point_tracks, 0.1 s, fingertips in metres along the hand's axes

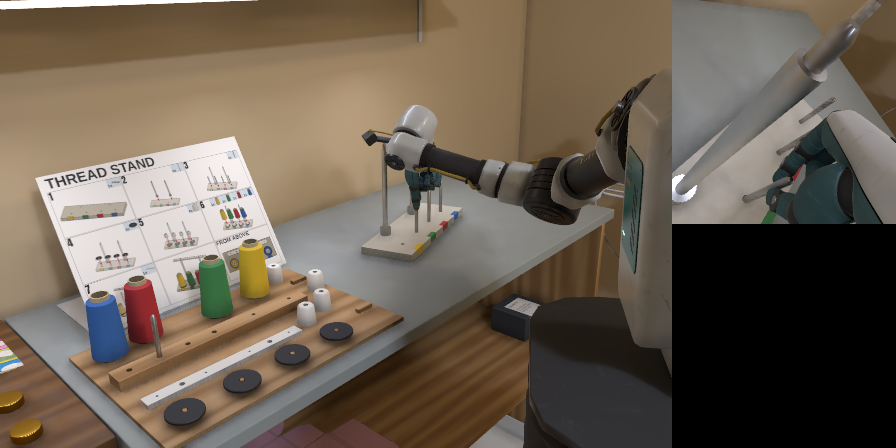R 186 -48 1384, 5 94 34, 29 -34 90, 0, tips 15 38 124, 16 56 125, 7 45 63, -10 43 56, -22 42 51. Base. Camera 523, -5 -94 -34
0: (416.0, 150.5, 1.343)
1: (415.4, 203.3, 1.375)
2: (416.8, 200.6, 1.393)
3 thumb: (0.015, 0.038, 0.124)
4 index: (0.016, 0.056, 0.125)
5 middle: (0.007, 0.045, 0.063)
6 ring: (-0.010, 0.043, 0.056)
7 little: (-0.022, 0.042, 0.051)
base: (0.000, 0.000, 0.000)

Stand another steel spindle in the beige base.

0: (415.9, 151.7, 1.344)
1: (415.3, 204.3, 1.376)
2: (416.7, 201.6, 1.394)
3 thumb: (0.016, 0.046, 0.121)
4 index: (0.017, 0.049, 0.123)
6 ring: (-0.010, 0.042, 0.056)
